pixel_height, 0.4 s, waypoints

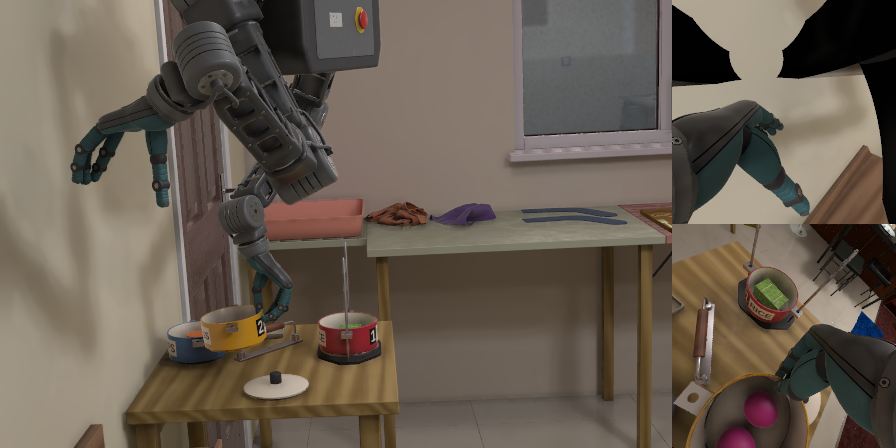R -182 540 1855, -34 94 -4, 93 34 12, 0, tips 15 40 124, 20 53 126, 4 54 124, -12 46 121. L -290 164 1211, -24 96 12, 87 27 -40, 96, tips 15 12 123, 21 -106 124, 4 -106 125, -12 -107 122. Base. Camera 671, -1 19 98, 100 6 0

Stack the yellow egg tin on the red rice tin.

R296280186500506501500t503528486i500481491m500492497r501500500 L126185507500500500500 B500500500
